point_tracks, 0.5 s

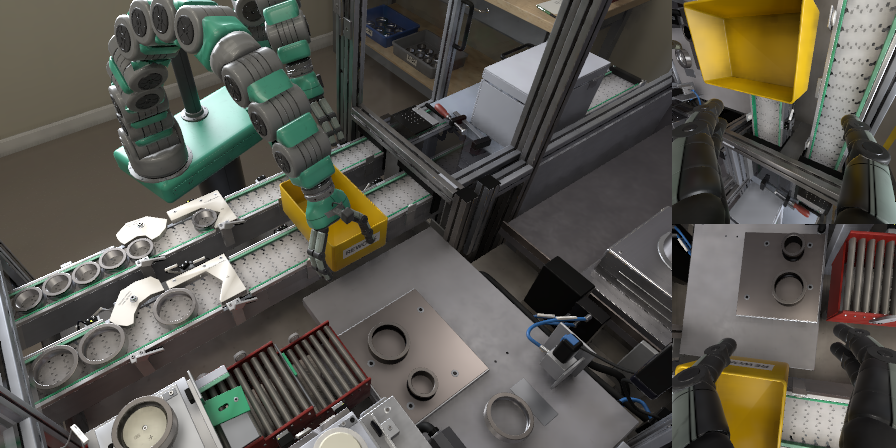R 23 62 929, 35 81 47, -74 55 -40, 107, tips 0 -63 146, 12 61 147, -12 61 147. L -36 -214 1102, 29 85 44, -49 -26 83, 126, tips 0 74 146, 12 -74 147, -12 -74 147. Camera 929, 0 -65 -76
0: (325.0, 204.7, 0.873)
1: (368.5, 236.2, 0.955)
2: (322.8, 272.3, 0.904)
3: (0.000, -0.063, 0.146)
4: (0.012, 0.061, 0.147)
5: (-0.012, 0.061, 0.147)
10: (304.4, 84.9, 1.049)
11: (306.7, 131.1, 1.162)
12: (335.2, 137.2, 1.041)
13: (0.000, 0.074, 0.146)
14: (0.012, -0.074, 0.147)
15: (-0.012, -0.074, 0.147)

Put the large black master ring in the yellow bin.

0: (348.5, 248.8, 0.882)
1: (387.8, 276.2, 0.968)
2: (345.7, 314.9, 0.910)
4: (0.012, 0.062, 0.146)
5: (-0.012, 0.062, 0.147)
10: (311.6, 71.9, 1.049)
11: (313.1, 119.2, 1.163)
12: (342.5, 124.1, 1.042)
13: (0.000, 0.075, 0.145)
15: (-0.012, -0.073, 0.147)
